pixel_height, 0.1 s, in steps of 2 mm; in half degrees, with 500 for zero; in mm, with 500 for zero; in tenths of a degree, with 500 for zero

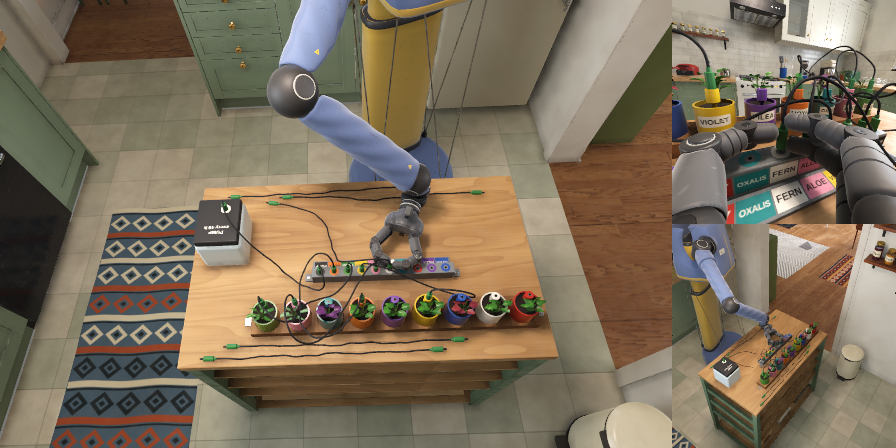R 98 1118 511, -37 3 -93, -93 0 37, 8, tips 0 -18 159, 15 9 161, -15 14 161. Base. Camera 2071, -4 87 50, 100 4 0

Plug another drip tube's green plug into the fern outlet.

R388265476500500500497t500500500i500494499m500500500 B500500500
